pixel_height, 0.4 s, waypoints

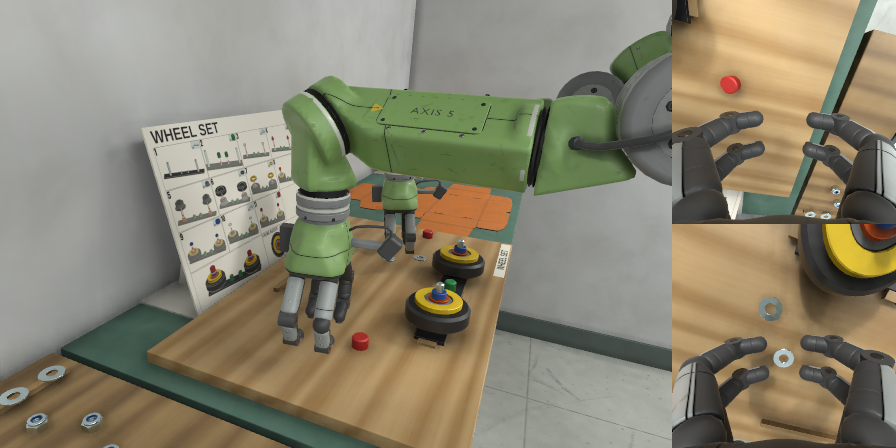R 141 346 855, 7 100 -1, -7 0 -100, 33, tips 18 -24 131, 18 24 131, -18 24 130, -18 -25 131. L -8 307 481, 0 100 0, -24 0 -97, 42, tips 18 29 131, 18 -29 131, -18 -29 130, -18 29 130. Base. Camera 387, 1 33 94, 100 -4 0

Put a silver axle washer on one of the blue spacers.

R397260016500500500499t500500500i500500500m500500500r500500499 L318331080500500500499t500500500i500500500m500500500r500500500 B500500500
